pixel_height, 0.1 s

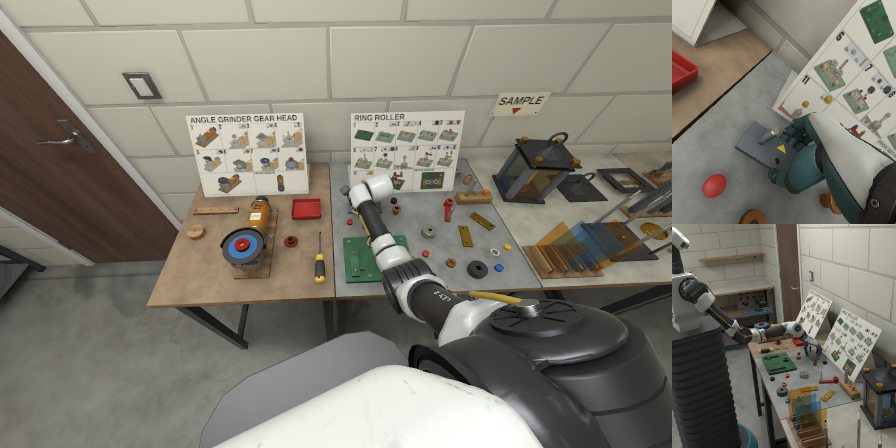R 112 685 616, 0 100 -1, -2 1 100, 44, tips 16 19 125, 22 77 125, 4 78 125, -12 77 122, -27 74 109. Base. Head -22 52. Camera 701, 0 79 61, 100 0 0

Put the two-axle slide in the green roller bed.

R366204043501499500485t503543483i499473493m500487497r500493499l500500500 B500500500
